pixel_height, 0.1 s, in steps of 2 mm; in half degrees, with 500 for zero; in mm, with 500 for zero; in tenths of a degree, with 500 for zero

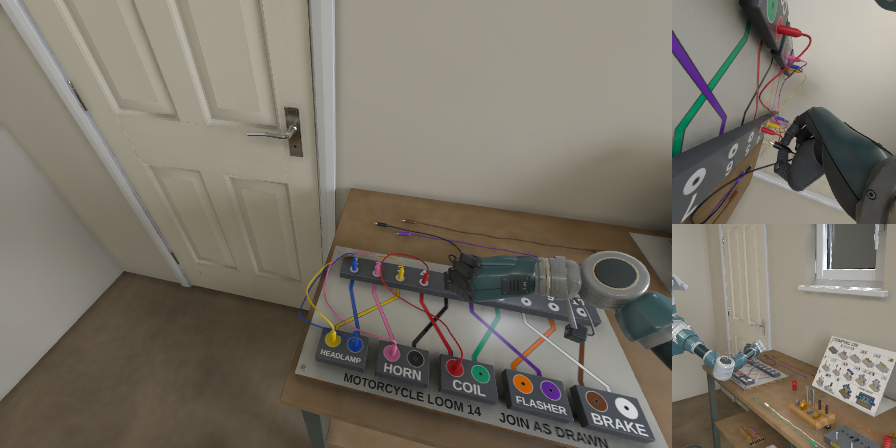R 223 451 347, -39 46 80, -90 0 -44, 0, tips 18 36 106, 19 55 109, 6 45 62, -10 43 56, -22 42 51. Base. Camera 1391, 0 69 72, 100 0 0

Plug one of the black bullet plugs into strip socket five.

R451267470t501505498i501495497m500499501r500500500l501500500 B500500500
